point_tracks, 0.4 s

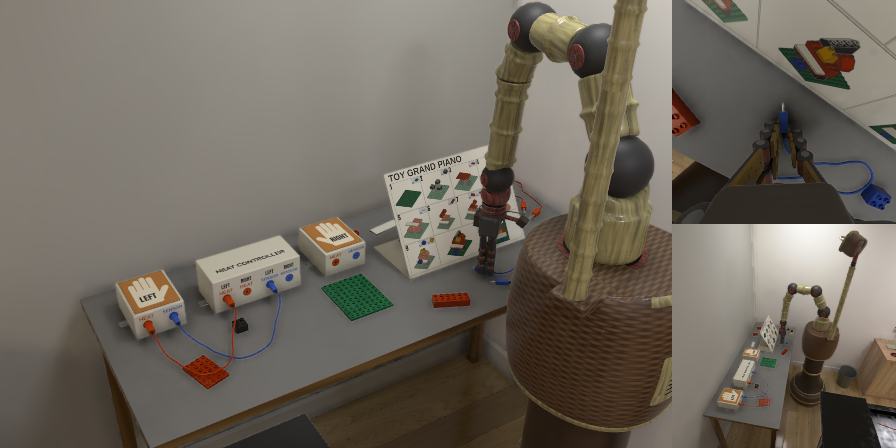R 416 117 2076, 1 85 52, 40 -48 78, 12. Base. Camera 1207, 0 -85 -52
0: (490.2, 228.3, 2.013)
1: (484.4, 268.3, 2.064)
2: (487.2, 262.3, 2.088)
base: (0.000, 0.000, 0.000)

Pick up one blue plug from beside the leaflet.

0: (491.3, 219.6, 1.999)
1: (485.9, 258.9, 2.054)
2: (487.7, 255.2, 2.069)
